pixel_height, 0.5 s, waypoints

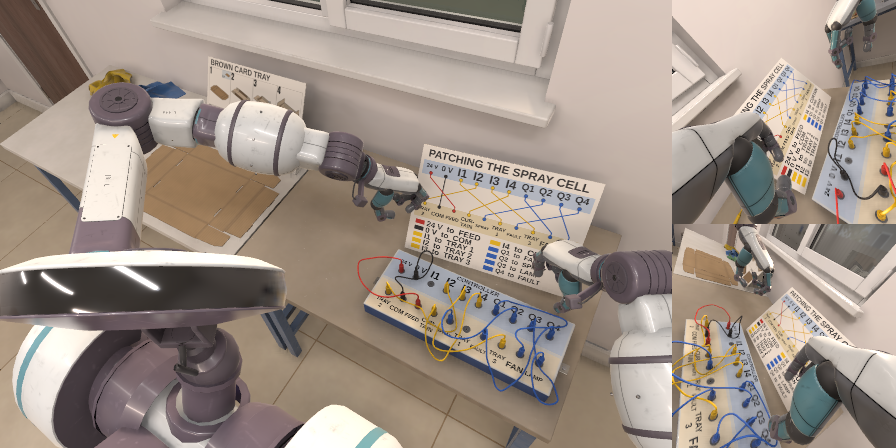R 323 876 474, -6 100 0, -21 -1 98, 40, tips 22 18 152, 22 104 155, 9 53 87. L 36 872 703, 0 100 0, -95 0 -32, 13, tips 24 -34 133, 26 -80 135, 9 -54 93. Base. Camera 1084, -11 78 62, 99 14 0

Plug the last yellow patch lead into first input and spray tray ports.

R554284228500500500509t499493501i499502500m499501506 L370189191509493504501t500499500i500499500m500500500 B500500500
